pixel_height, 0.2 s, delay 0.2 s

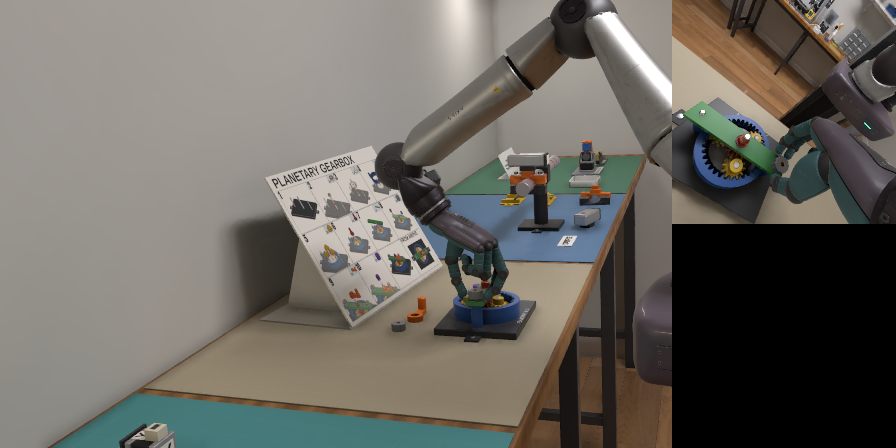R 196 392 1320, -1 100 0, 94 0 -35, 28, tips 15 26 124, 24 68 125, 6 68 126, -10 42 63, -22 40 57. Camera 467, -2 20 98, 100 8 0

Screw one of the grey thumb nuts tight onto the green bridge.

R474288075501374500499t500500500i500500500m500499500r500499502l501500502
